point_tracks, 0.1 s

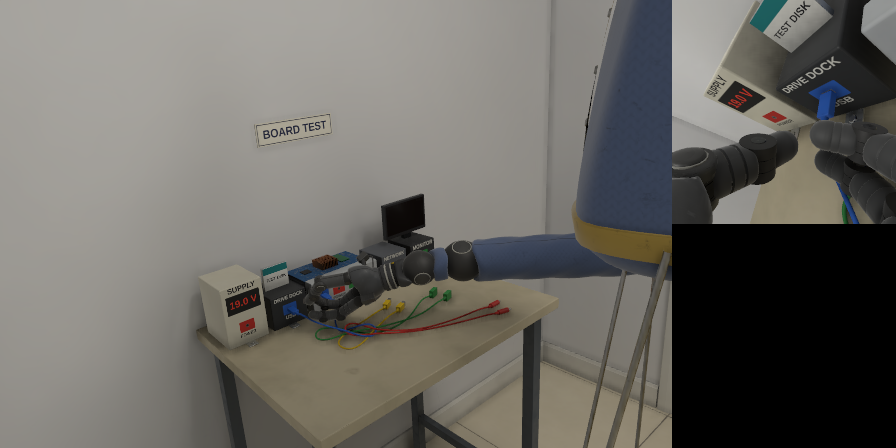R -60 177 1162, -93 30 20, 35 64 69, 9, tips 0 0 170, 15 27 160, -15 36 178. Base. Camera 585, -10 -95 -29
0: (357.9, 284.8, 1.138)
1: (306.8, 295.9, 1.152)
2: (311.7, 302.5, 1.172)
3: (0.000, 0.000, 0.170)
4: (0.015, 0.027, 0.160)
5: (-0.015, 0.036, 0.178)
base: (0.000, 0.000, 0.000)

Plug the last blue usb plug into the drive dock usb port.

0: (356.7, 284.6, 1.141)
1: (305.6, 295.6, 1.155)
2: (310.6, 302.3, 1.175)
5: (-0.015, 0.037, 0.178)
